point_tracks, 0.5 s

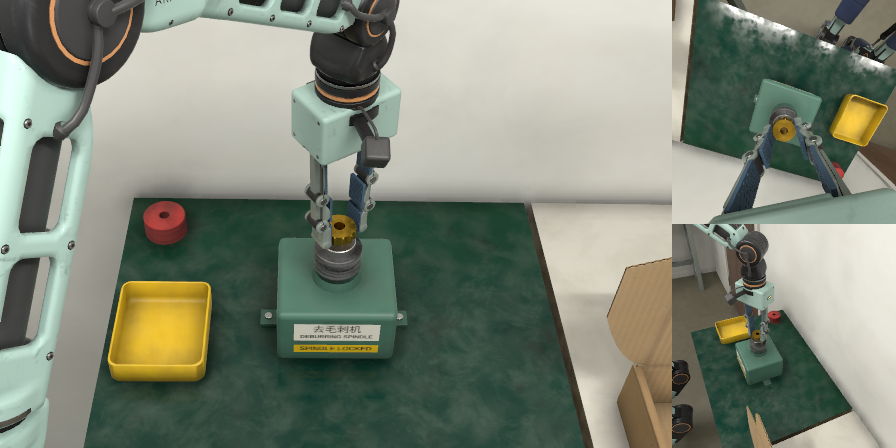R 4 -4 1007, -3 71 71, -82 38 -42, 35. Camera 879, 4 -71 -70
0: (343.3, 136.7, 0.922)
1: (358.7, 210.3, 1.018)
2: (318.6, 229.0, 0.995)

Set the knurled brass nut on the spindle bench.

0: (342.3, 136.6, 0.922)
1: (335.3, 207.0, 1.021)
2: (340.8, 232.0, 0.993)
